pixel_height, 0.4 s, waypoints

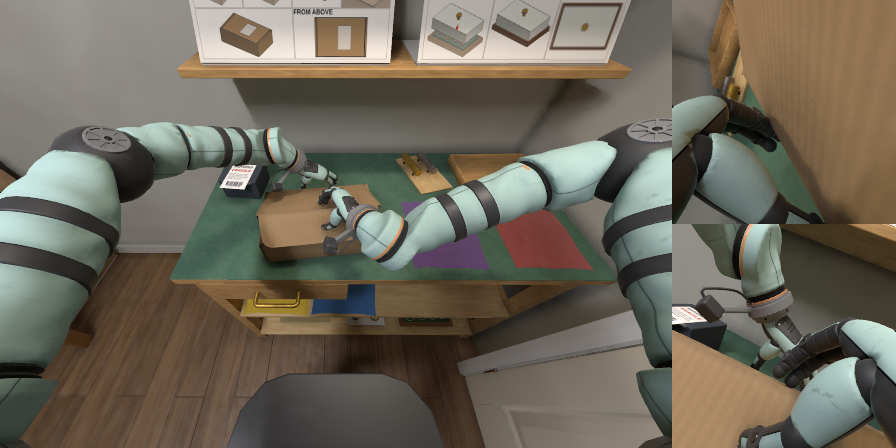R -26 378 328, -50 81 31, -9 -41 91, 45, tips 13 9 105, 18 65 105, 4 68 105. L -53 462 503, -2 94 33, -100 0 -8, 73, tips 13 4 104, 16 -82 105, 3 -82 105. Base. Head 0 43. Camera 537, 0 79 62, 100 0 0

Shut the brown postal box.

R323212158500500500499t499501500i500503500m500501500 L317189074500501500501t500500500i503499500m500500500 B500500500 E499500
